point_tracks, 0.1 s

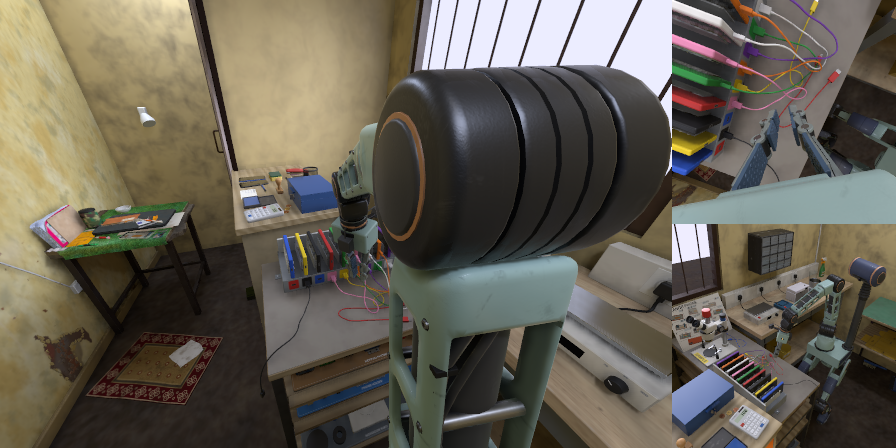R 64 137 634, 12 78 62, 81 28 -52, 20. Base. Camera 1391, 0 -88 -48
0: (354.7, 240.6, 0.560)
1: (351.7, 268.8, 0.645)
2: (363.9, 274.4, 0.624)
base: (0.000, 0.000, 0.000)

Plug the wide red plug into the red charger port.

0: (375.4, 245.0, 0.552)
1: (375.5, 273.2, 0.635)
2: (385.3, 281.5, 0.604)
